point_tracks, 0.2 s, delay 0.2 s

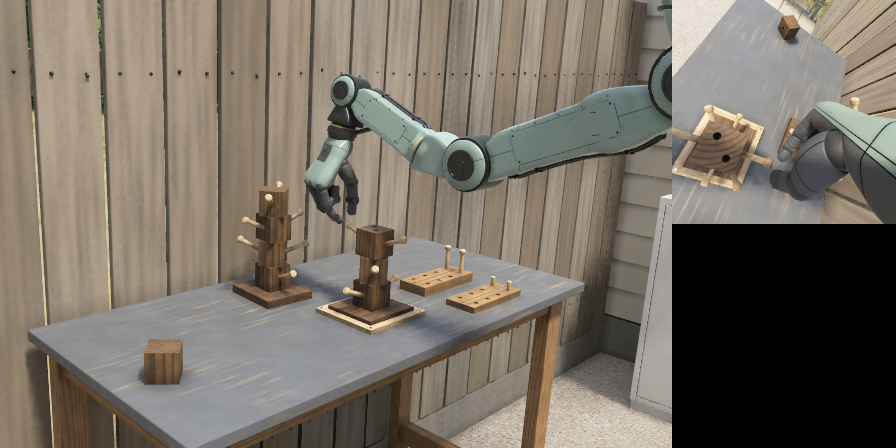R 17 -25 1583, 31 82 48, -79 50 -34, 5, tips 20 38 148, 21 73 150, 8 52 87, -13 49 77. Camera 569, 4 -97 -24
0: (325.4, 165.0, 1.526)
1: (347.4, 208.9, 1.587)
2: (338.3, 214.6, 1.579)
3: (0.020, 0.038, 0.148)
4: (0.021, 0.073, 0.150)
5: (0.008, 0.052, 0.087)
6: (-0.013, 0.049, 0.077)

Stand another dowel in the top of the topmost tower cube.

0: (358.9, 163.0, 1.575)
1: (374.0, 206.9, 1.640)
2: (363.1, 211.9, 1.631)
3: (0.019, 0.035, 0.148)
4: (0.021, 0.076, 0.150)
5: (0.008, 0.053, 0.090)
6: (-0.013, 0.049, 0.080)
